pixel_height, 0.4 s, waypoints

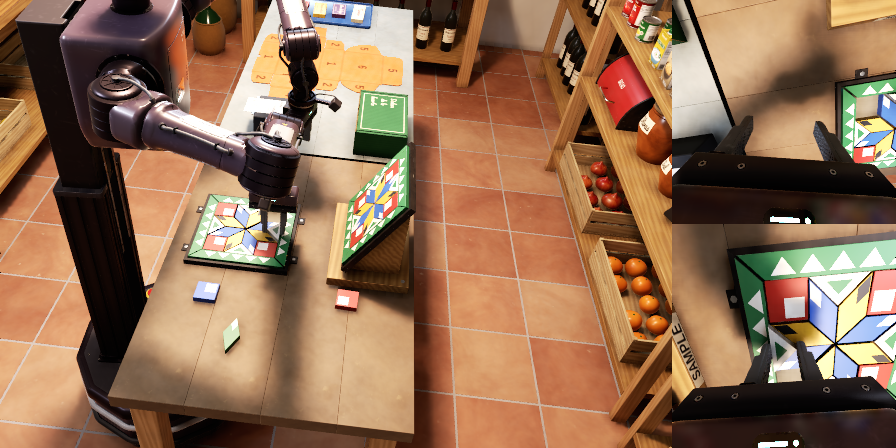R -75 1037 1112, 0 100 -1, -100 0 9, 33. L -24 951 1342, 0 100 0, -34 0 -94, 80. Base. Camera 1073, 5 67 74, 100 -7 0

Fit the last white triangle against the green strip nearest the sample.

R272228033501500500494 L299144122500499500500 B500500500
